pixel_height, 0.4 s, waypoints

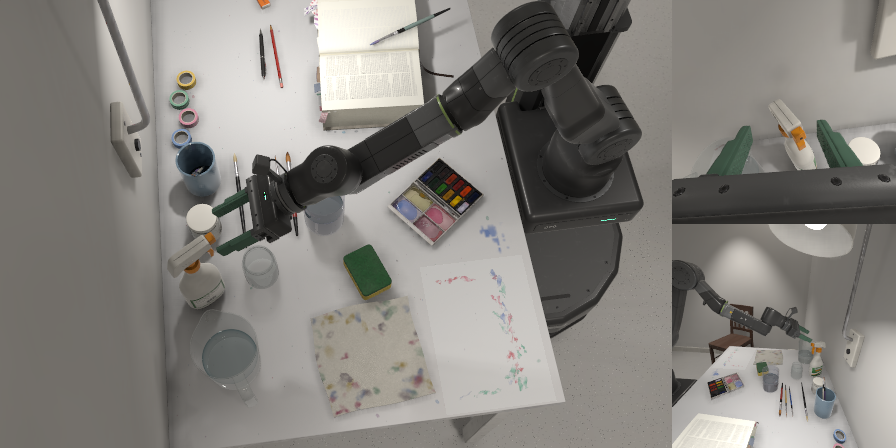R -206 1209 508, -85 47 -26, -19 19 96, 70. Camera 1470, -1 92 39, 100 1 0

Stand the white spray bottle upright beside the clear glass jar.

R212228260513467502500
